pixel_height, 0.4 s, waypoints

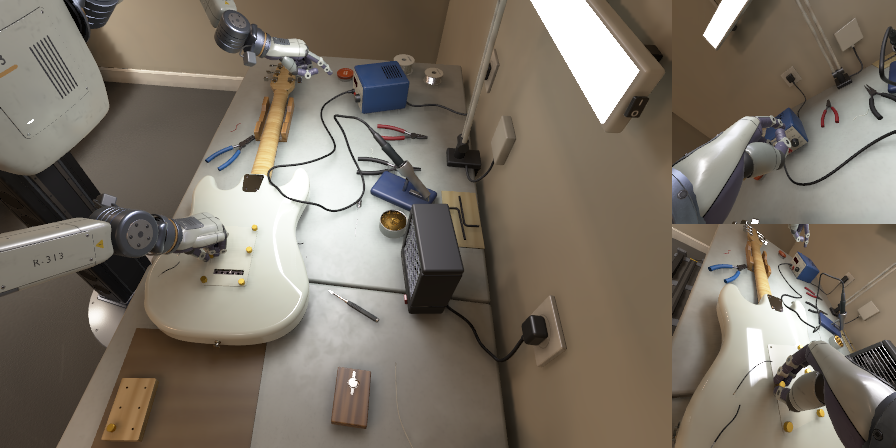R -256 635 418, -1 100 1, 63 0 78, 2, tips 14 38 124, 23 52 125, 6 57 125, -10 43 56, -22 42 51. L -79 578 938, 36 93 9, -90 37 -22, 0, tips 33 -78 94, 29 -110 121, 5 -40 64, -10 -37 59, -22 -37 54. Base. Camera 716, 0 79 61, 100 0 0

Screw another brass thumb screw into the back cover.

R209252081499559500498t500512496i499496499m500493497r500500500l501499501 L307079138t500500500i500500500m500500500r500500500l500500500 B500500500
